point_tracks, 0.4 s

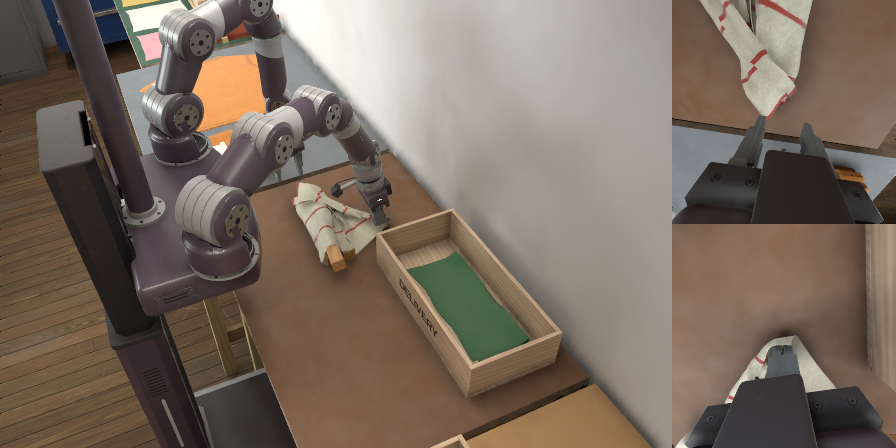R 112 -14 1660, 20 70 69, 34 61 -71, 2. L -129 -142 1717, 7 74 67, -93 30 -23, 50. Base. Camera 1923, -6 -75 -66
0: (370.2, 184.0, 1.578)
1: (375.8, 215.3, 1.668)
2: (379.1, 220.3, 1.653)
10: (281.9, 134.3, 1.636)
11: (275.5, 174.6, 1.709)
12: (299.8, 167.3, 1.725)
base: (0.000, 0.000, 0.000)

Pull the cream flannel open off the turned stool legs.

0: (370.1, 184.0, 1.578)
1: (375.9, 215.4, 1.668)
2: (379.0, 220.1, 1.653)
10: (276.3, 138.6, 1.626)
11: (269.9, 179.0, 1.698)
12: (294.4, 171.8, 1.714)
